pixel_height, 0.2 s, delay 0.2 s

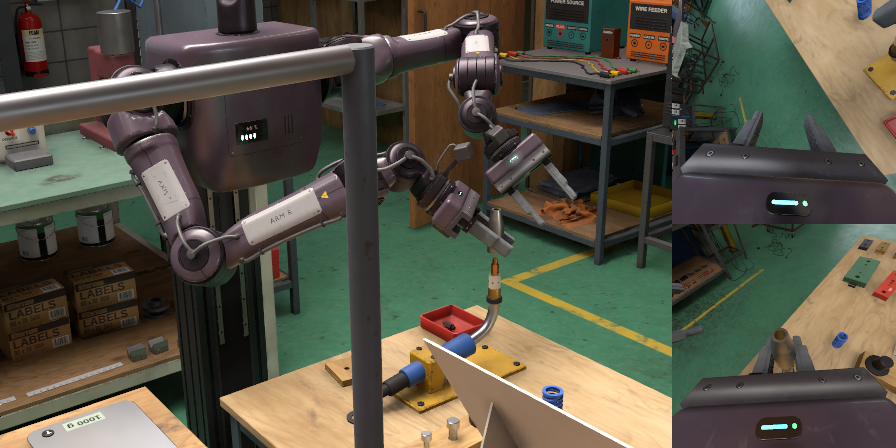R 251 540 1375, 78 59 -21, -26 0 -96, 25. L 360 525 1510, 58 67 -47, -77 64 -3, 59. Base. Camera 756, -1 34 94, 100 4 0

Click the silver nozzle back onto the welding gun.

R503257193500500500475 L553205232 B500500500
